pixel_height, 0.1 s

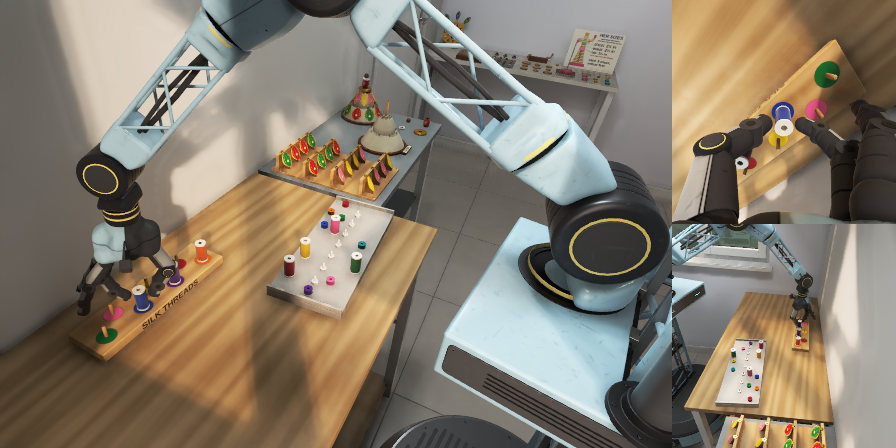R -358 641 634, -4 100 -1, -95 -4 -30, 30, tips 0 -28 176, 30 96 176, 0 25 178, -30 105 172. Camera 713, 4 58 81, 100 -6 0

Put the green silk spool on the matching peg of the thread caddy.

R138288073500500500503t500499500i500516491m500501500r500511492
